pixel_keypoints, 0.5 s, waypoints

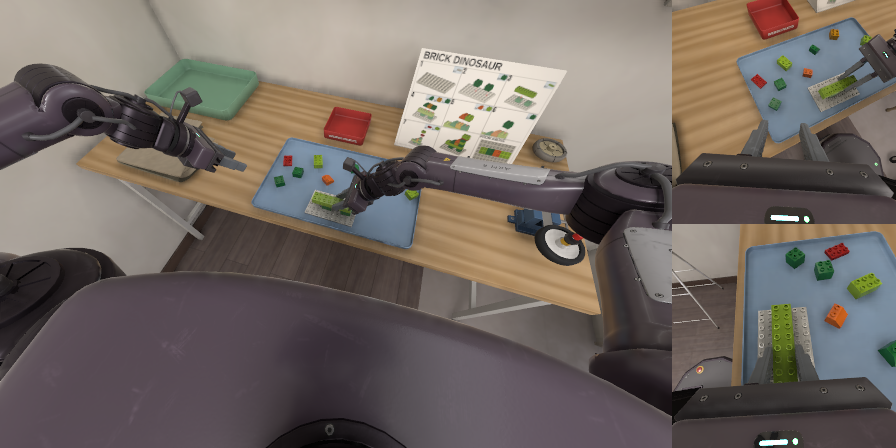R 7 -69 693, -59 19 78, 32 -84 44, 30. L -254 -160 565, 43 5 90, 67 66 -35, 44. Camera 634, 0 -46 -89

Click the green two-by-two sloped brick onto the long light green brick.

R528448496498478493505453502 L350377498406417496393393500
